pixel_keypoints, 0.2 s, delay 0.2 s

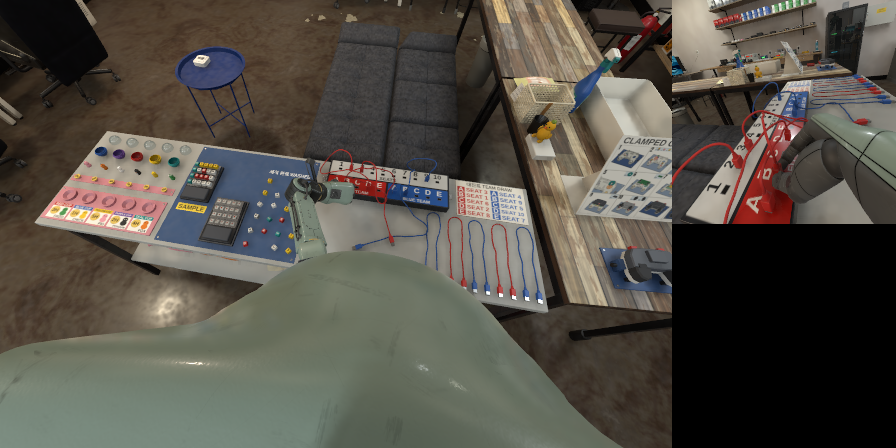R 37 -151 1061, 15 -25 96, 97 22 -9, 0, tips 20 43 148, 22 70 150, 9 54 76, -13 51 68. Base. Camera 920, 0 -47 -88

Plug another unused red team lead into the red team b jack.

R504445497506440497511441497t506540480i508457475m500500500r500500500 B500500500
